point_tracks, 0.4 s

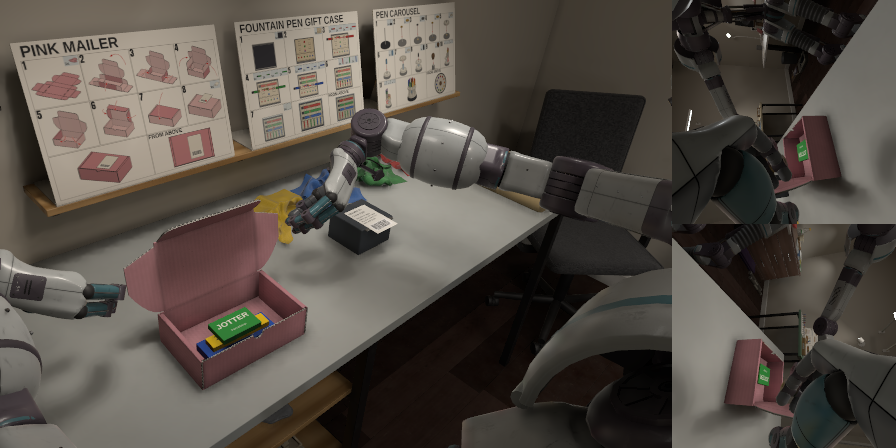R -82 -11 1145, -82 55 18, 12 47 -88, 28, tips 21 33 153, 30 82 155, 6 82 154. L -394 118 879, 12 12 99, -98 -15 14, 28, tips 21 -34 153, 30 -82 154, 6 -83 154. Base. Camera 763, 10 -85 -52
0: (342.6, 186.0, 1.123)
1: (295.8, 212.7, 1.166)
2: (297.0, 223.1, 1.124)
3: (0.021, 0.033, 0.153)
4: (0.030, 0.082, 0.155)
5: (0.006, 0.082, 0.154)
10: (45.8, 296.0, 0.760)
11: (80.0, 292.8, 0.882)
12: (107.0, 297.7, 0.875)
13: (0.021, -0.034, 0.153)
14: (0.030, -0.082, 0.154)
15: (0.006, -0.083, 0.154)
base: (0.000, 0.000, 0.000)

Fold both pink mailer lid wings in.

0: (342.1, 187.1, 1.128)
1: (294.4, 212.2, 1.169)
2: (296.2, 223.3, 1.127)
4: (0.030, 0.081, 0.155)
5: (0.006, 0.083, 0.154)
10: (45.6, 296.8, 0.760)
11: (79.9, 293.5, 0.881)
12: (106.9, 298.4, 0.875)
